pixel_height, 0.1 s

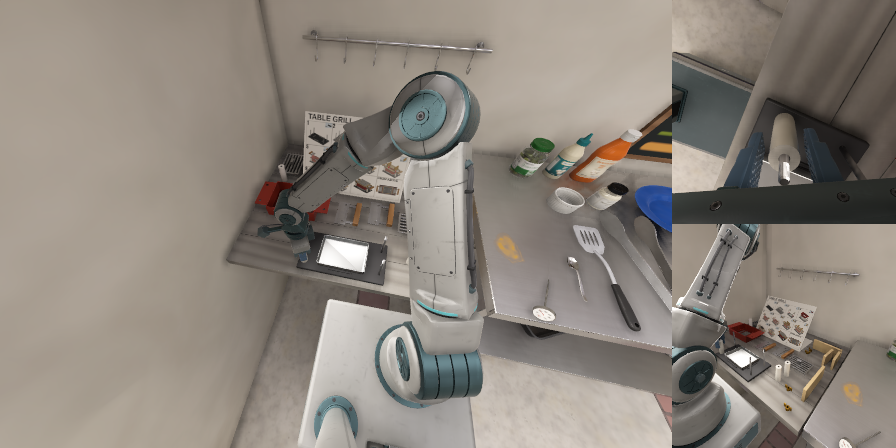R -110 644 341, -1 100 0, -30 0 95, 38. Base. Camera 717, 0 82 57, 100 0 0

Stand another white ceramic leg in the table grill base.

R299244109500501500500
